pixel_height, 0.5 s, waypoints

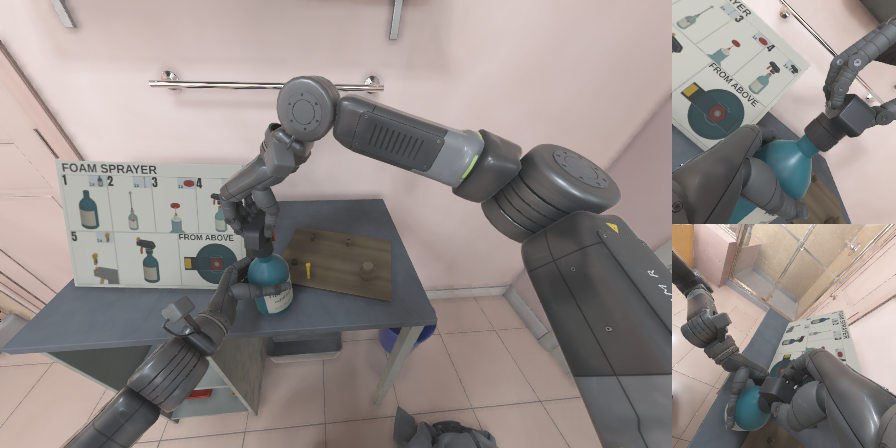R -132 259 300, 1 100 0, -100 1 5, 21, tips 14 29 124, 21 65 125, 3 64 125, -12 63 122, -28 62 109. L -122 383 313, 80 18 57, 58 2 -82, 73, tips 16 3 125, 21 -84 125, 5 -85 126, -12 -88 122, -27 -88 109. Base. Head -9 29. Camera 486, 2 63 78, 100 -3 0

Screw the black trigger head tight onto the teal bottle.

R256229227501545500485t506540480i499477491m501487495r501493498l500498500 L274271098499499500486t495462500i499523497m500513498r500505500l500507501 B500500500 E500500
